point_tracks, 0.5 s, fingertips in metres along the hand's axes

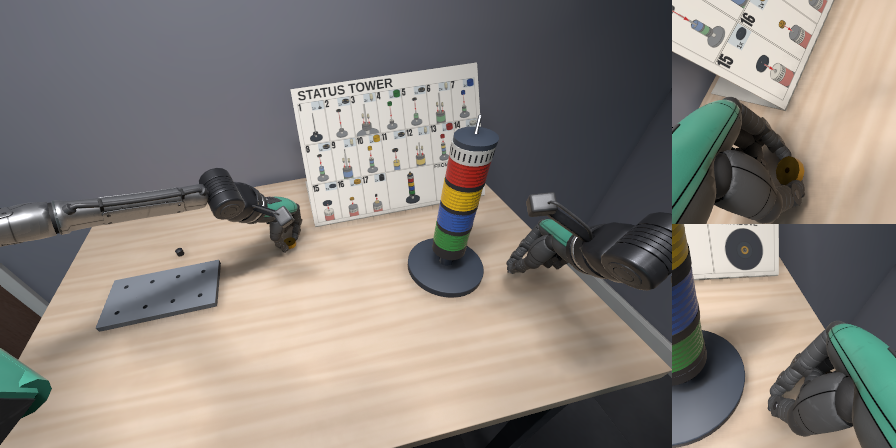R 304 68 538, -26 58 77, 47 -62 63, 0, tips 15 39 124, 18 51 125, 6 44 68, -10 41 61, -21 40 55. L -100 37 681, 7 74 67, -49 61 -62, 11, tips 15 -29 124, 15 -66 125, 7 -44 69, -9 -40 61, -21 -40 55. Base. Head 25 33. Camera 1254, -7 -74 -67
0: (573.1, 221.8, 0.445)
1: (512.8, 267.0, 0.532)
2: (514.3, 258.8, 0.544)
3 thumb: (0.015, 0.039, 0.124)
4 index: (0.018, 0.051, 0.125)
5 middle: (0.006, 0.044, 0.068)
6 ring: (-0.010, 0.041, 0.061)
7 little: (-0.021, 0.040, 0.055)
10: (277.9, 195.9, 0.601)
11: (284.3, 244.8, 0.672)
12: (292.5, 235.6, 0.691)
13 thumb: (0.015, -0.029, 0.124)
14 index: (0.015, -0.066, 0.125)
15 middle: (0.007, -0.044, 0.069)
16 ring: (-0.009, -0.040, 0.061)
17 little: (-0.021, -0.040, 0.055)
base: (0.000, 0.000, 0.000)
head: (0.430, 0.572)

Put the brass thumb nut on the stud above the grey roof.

0: (573.3, 221.8, 0.445)
1: (513.0, 267.0, 0.531)
2: (514.4, 258.8, 0.544)
3 thumb: (0.015, 0.042, 0.123)
4 index: (0.017, 0.047, 0.124)
10: (289.4, 164.3, 0.545)
11: (296.6, 219.5, 0.619)
12: (302.2, 213.5, 0.632)
13 thumb: (0.015, -0.036, 0.123)
14 index: (0.016, -0.060, 0.124)
15 middle: (0.007, -0.044, 0.065)
16 ring: (-0.010, -0.041, 0.058)
17 little: (-0.021, -0.040, 0.053)
